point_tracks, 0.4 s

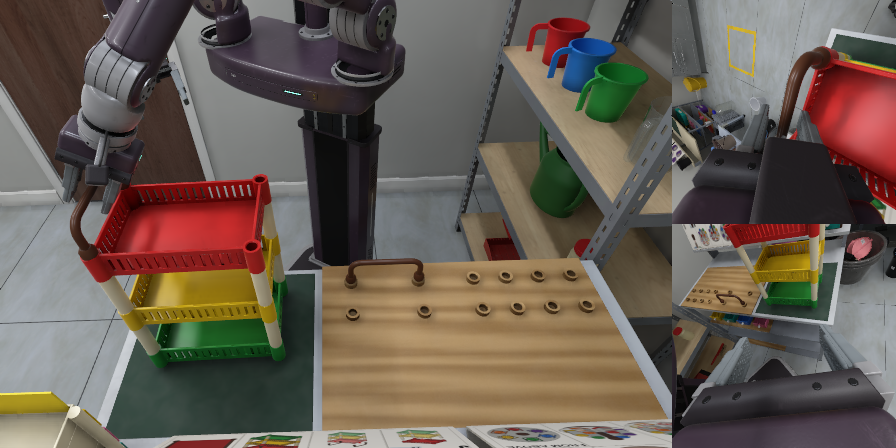R -393 -268 958, 40 91 -10, -90 38 -21, 94. L -374 -41 644, -51 63 59, 86 33 39, 42. Base. Camera 803, -3 -71 -71
0: (141.9, 57.7, 0.969)
1: (185.5, 96.2, 0.969)
2: (135.6, 112.2, 0.946)
10: (103.9, 136.8, 0.574)
11: (110.5, 203.1, 0.656)
12: (66.2, 188.5, 0.632)
base: (0.000, 0.000, 0.000)

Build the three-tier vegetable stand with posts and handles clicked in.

0: (141.7, 57.8, 0.969)
1: (185.3, 96.4, 0.969)
2: (135.4, 112.4, 0.946)
10: (103.4, 137.5, 0.573)
11: (110.0, 203.8, 0.656)
12: (65.7, 189.2, 0.632)
